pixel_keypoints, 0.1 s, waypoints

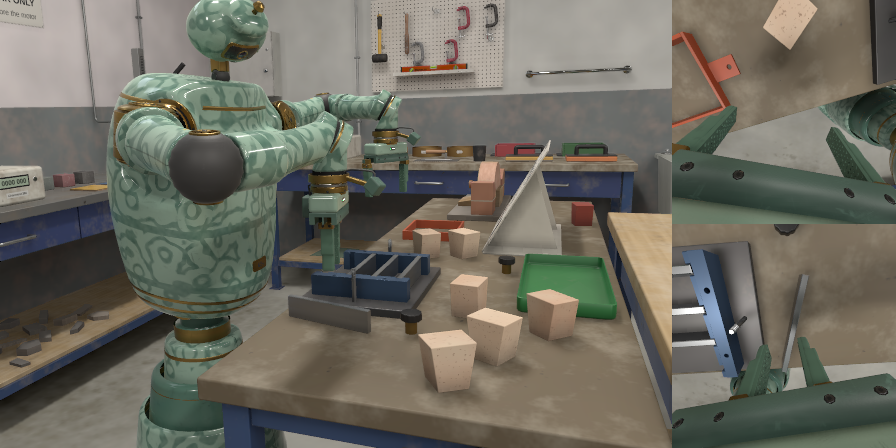R -8 63 1008, 3 98 19, -20 19 -96, 34. L 131 -89 1505, 3 98 19, -78 14 -60, 110. Base. Camera 368, -3 -98 -19

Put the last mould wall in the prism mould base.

R492452493498549493489560494 L548377500 B500500500
